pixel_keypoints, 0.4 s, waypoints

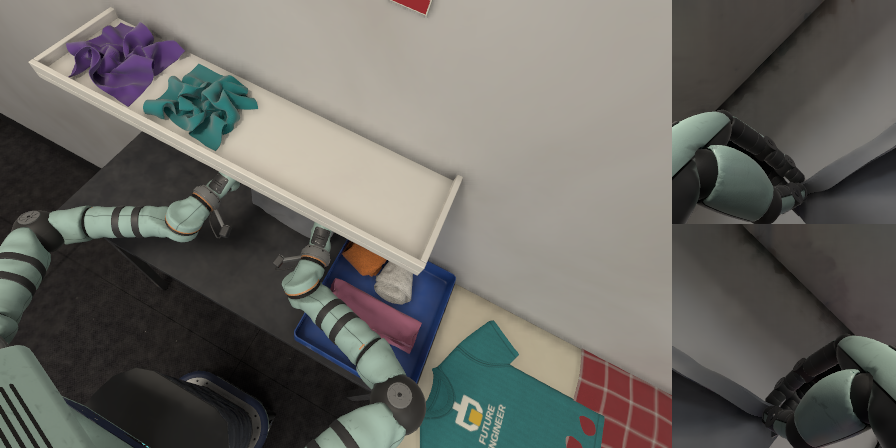R -17 -29 863, 20 -44 87, 28 -83 -49, 0, tips 14 37 102, 17 48 104, 4 47 104. L -214 -132 889, 41 -34 85, -41 76 50, 0, tips 13 -36 103, 17 -47 105, 3 -47 104. Base. Camera 1776, 12 -45 -89

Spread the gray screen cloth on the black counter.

R472534507483514514486498514t500508497i500493497m500498499 L375456507405449512409439515t501490496i500510496m500503499 B500501500
